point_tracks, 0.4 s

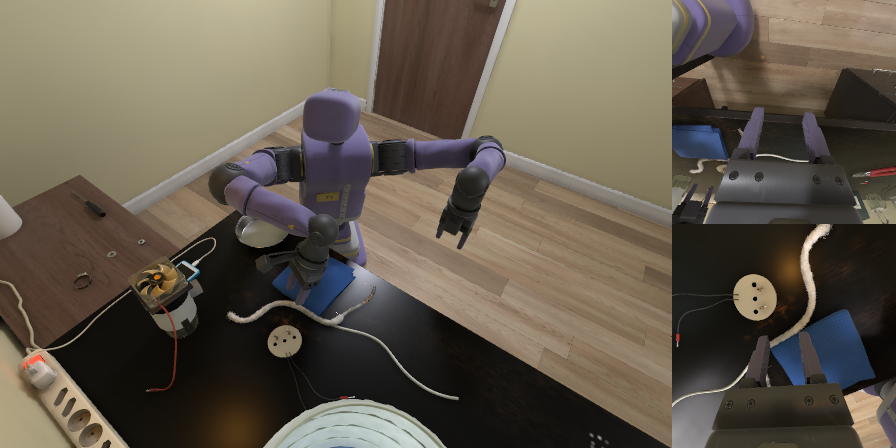R -87 149 774, -34 76 55, -51 -64 58, 34. L 278 35 862, -3 69 72, 79 46 -41, 45. Camera 758, 3 -70 -72
0: (311.9, 251.6, 0.708)
1: (300.5, 300.5, 0.758)
2: (289.7, 282.0, 0.789)
10: (463.6, 201.2, 0.775)
11: (461.8, 244.0, 0.848)
12: (437.1, 231.3, 0.875)

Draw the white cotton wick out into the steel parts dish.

0: (246.3, 257.2, 0.672)
1: (256.0, 303.2, 0.740)
2: (245.2, 285.0, 0.769)
10: (424.0, 221.3, 0.754)
11: (425.3, 264.2, 0.825)
12: (402.0, 249.7, 0.854)
